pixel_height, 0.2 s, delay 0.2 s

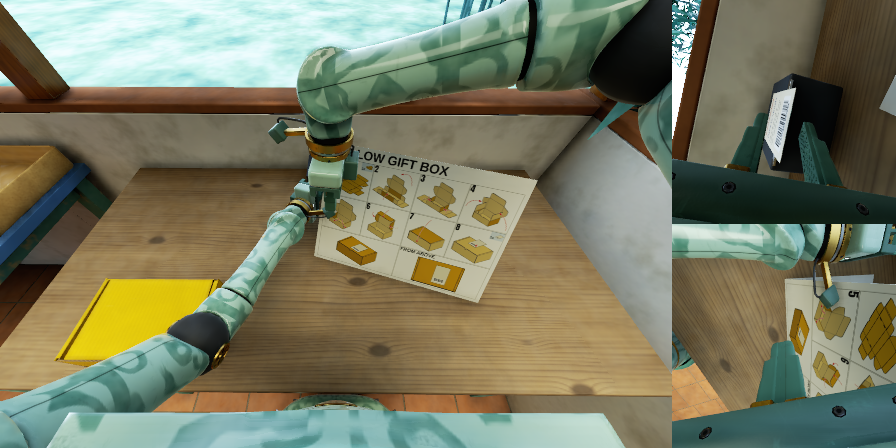R -10 343 317, 0 100 1, 13 -1 99, 0. L -40 501 542, 39 15 91, 0 99 -17, 33. Base. Head 0 52. Camera 581, 0 79 61, 100 0 0

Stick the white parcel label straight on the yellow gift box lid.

R330203238500500500501 L323180076500500500500 B500500500
